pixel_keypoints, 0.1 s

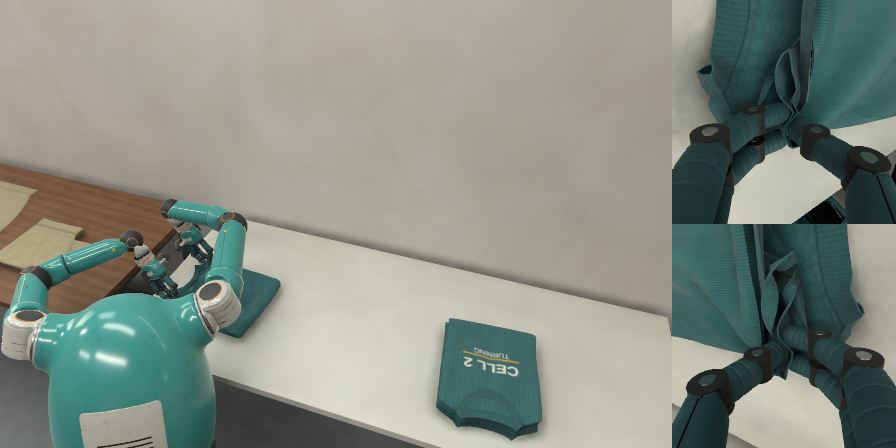R -465 129 1942, 44 77 46, -81 12 58, 0, tips 0 -6 146, 12 8 147, -12 9 147. L -552 247 1797, 47 82 33, 77 -20 -60, 0, tips 0 10 145, 12 -4 146, -12 -4 146. Base. Camera 1319, 2 -80 -60

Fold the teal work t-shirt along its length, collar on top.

R353515501375551501371552501t500517491i500489495m500487494 L316565502339607501335608501t500486493i500512494m500510495 B500500500
